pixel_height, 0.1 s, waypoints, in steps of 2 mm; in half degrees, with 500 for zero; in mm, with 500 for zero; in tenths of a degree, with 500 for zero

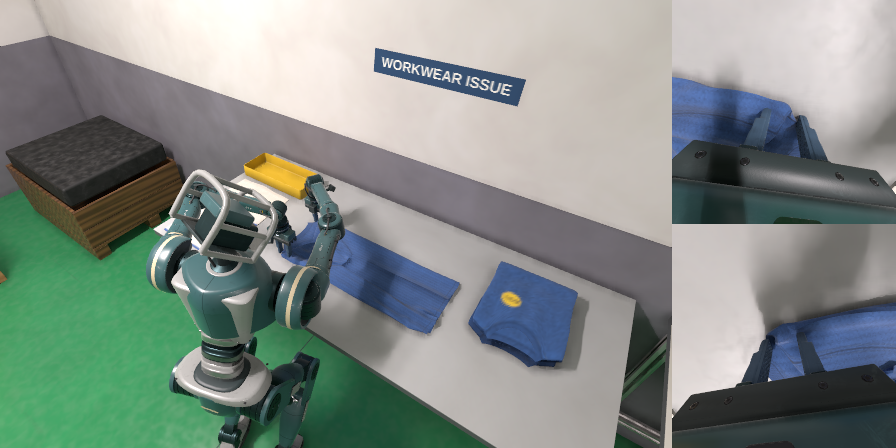R -67 1107 1294, 8 100 3, 81 -5 -58, 36. L -204 1107 1101, 5 100 -3, -82 6 57, 36. Base. Camera 1923, 0 66 75, 100 0 0

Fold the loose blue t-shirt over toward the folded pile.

R320220406500500502486 L285252406500500500485 B500500500
